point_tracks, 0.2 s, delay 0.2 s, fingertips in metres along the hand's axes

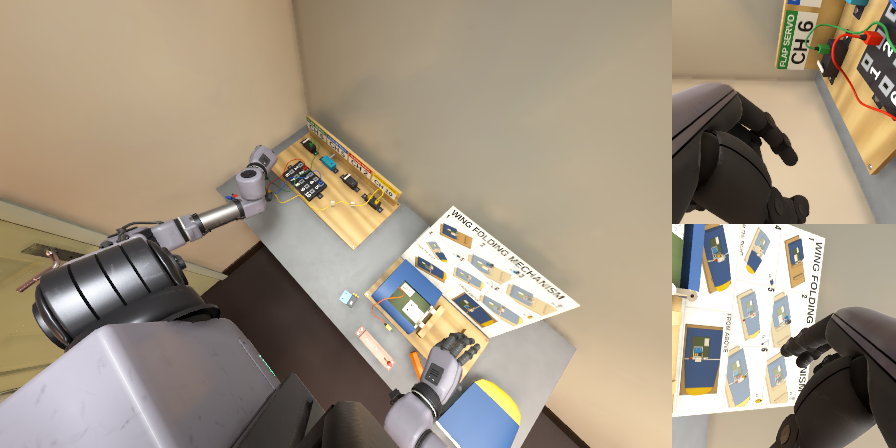R 317 355 579, 86 21 47, 14 -97 19, 96, tips 15 -12 123, 26 105 124, 5 106 125, -16 106 122, -40 102 103. L -281 -235 847, -53 -24 81, -62 76 -18, 14, tips 15 -26 124, 22 -67 125, 5 -44 74, -11 -40 66, -27 -38 60. Base. Head 46 69. Camera 873, 0 -36 -93
0: (426.5, 364.1, 0.523)
1: (456.8, 385.4, 0.568)
2: (458.3, 336.4, 0.590)
3 thumb: (0.015, -0.012, 0.123)
4 index: (0.026, 0.105, 0.124)
5 middle: (0.005, 0.106, 0.125)
6 ring: (-0.016, 0.106, 0.122)
7 little: (-0.040, 0.102, 0.103)
10: (270.1, 161.4, 0.749)
11: (257.6, 164.2, 0.844)
12: (263.8, 157.7, 0.850)
13 thumb: (0.015, -0.026, 0.124)
14 index: (0.022, -0.067, 0.125)
15 middle: (0.005, -0.044, 0.074)
16 ring: (-0.011, -0.040, 0.066)
17 little: (-0.027, -0.038, 0.060)
base: (0.000, 0.000, 0.000)
head: (0.801, 1.198)

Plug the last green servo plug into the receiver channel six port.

10: (270.2, 162.7, 0.761)
11: (257.8, 165.4, 0.855)
12: (264.0, 158.9, 0.862)
13 thumb: (0.016, -0.025, 0.124)
16 ring: (-0.012, -0.041, 0.065)
17 little: (-0.027, -0.038, 0.059)
